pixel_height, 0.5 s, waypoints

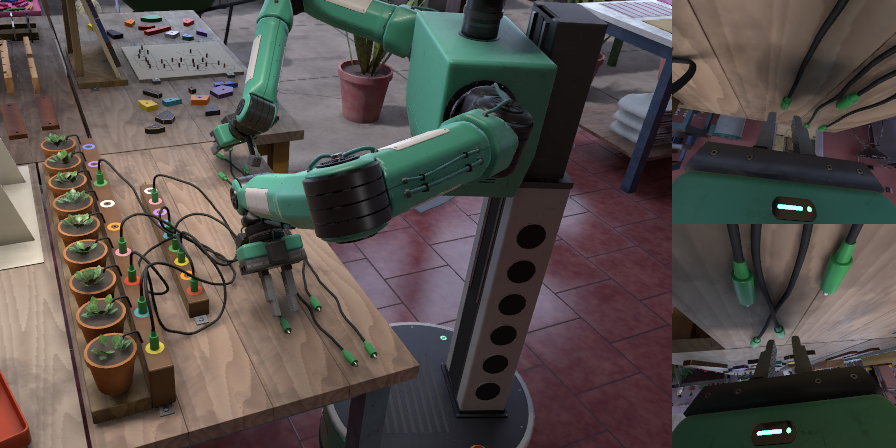R -230 768 1525, -47 71 52, -74 0 -67, 23. L -30 761 910, 31 72 -62, 89 0 45, 23. Camera 803, 4 54 84, 100 -8 0

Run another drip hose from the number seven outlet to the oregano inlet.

R218155013500501500500 L284320014499505501500
